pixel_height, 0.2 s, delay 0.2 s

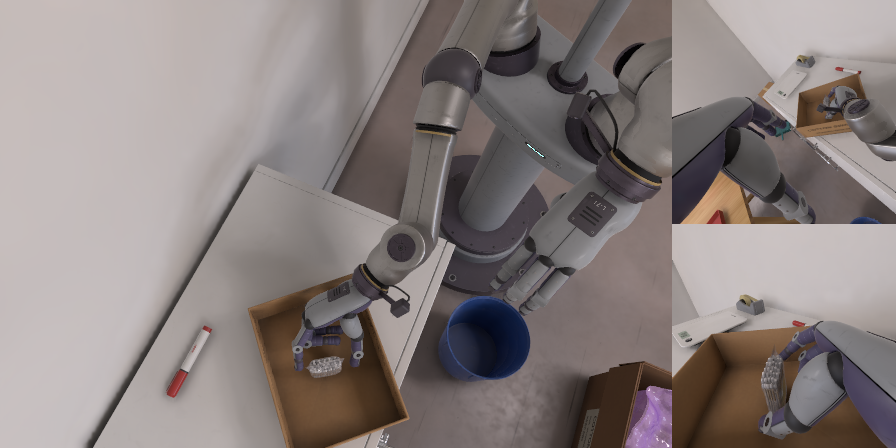R -28 919 132, -7 75 -65, -100 -10 -1, 48, tips 16 3 137, 27 99 138, 5 36 98, -11 30 88. L 249 644 224, 0 100 0, 68 0 74, 106, tips 17 12 136, 28 -115 137, 5 -116 138, -18 -116 134. Camera 980, -1 92 39, 100 1 0

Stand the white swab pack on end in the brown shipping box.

R324349088500500500499t500500500i500499500m500500500r500500500
